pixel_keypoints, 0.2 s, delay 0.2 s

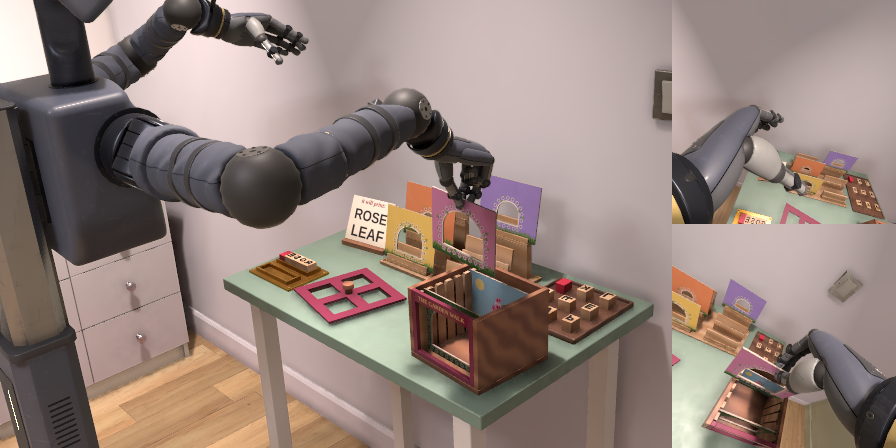R 205 -40 1330, 16 85 51, 80 -41 44, 0, tips 15 40 124, 24 53 126, 7 54 125, -10 42 56, -22 42 51. L -91 -346 1633, 80 61 -1, -37 47 -80, 96, tips 15 12 123, 21 -106 124, 4 -106 125, -13 -107 122, -28 -104 102. Base. Camera 765, -8 -92 -38

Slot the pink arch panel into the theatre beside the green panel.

R620393476621496478630489478t501515495i498493497m499494497r500500500l501499500 L406186500 B500500500
